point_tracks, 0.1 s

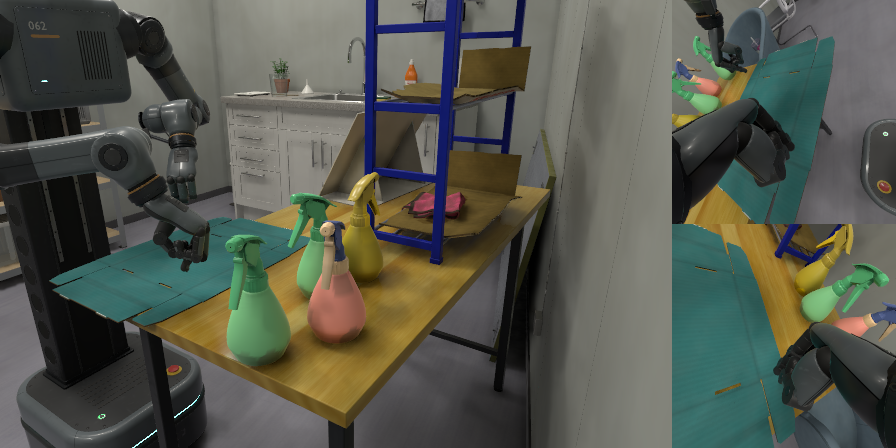R -271 75 843, -14 95 27, 98 9 17, 0, tips 23 44 81, 23 47 124, 6 44 75, -13 40 67. L -378 -48 1157, 0 89 45, -21 -44 87, 0, tips 23 -44 81, 23 -47 124, 6 -44 75, -13 -40 67. Base. Camera 413, -1 -94 -34
0: (186.6, 199.9, 0.811)
1: (177.5, 264.3, 0.842)
2: (189.1, 265.1, 0.845)
3: (0.023, 0.044, 0.081)
4: (0.023, 0.047, 0.124)
5: (0.006, 0.044, 0.075)
6: (-0.013, 0.040, 0.067)
10: (173.2, 156.7, 1.102)
11: (181.1, 201.9, 1.165)
12: (180.5, 205.2, 1.148)
13: (0.023, -0.044, 0.081)
14: (0.023, -0.047, 0.124)
15: (0.006, -0.044, 0.075)
16: (-0.013, -0.040, 0.067)
base: (0.000, 0.000, 0.000)

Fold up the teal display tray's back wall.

0: (195.6, 196.0, 0.808)
1: (182.0, 259.1, 0.841)
2: (193.6, 260.4, 0.846)
10: (166.4, 158.3, 1.101)
11: (174.9, 202.1, 1.169)
12: (174.0, 205.8, 1.152)
14: (0.024, -0.047, 0.124)
15: (0.006, -0.043, 0.075)
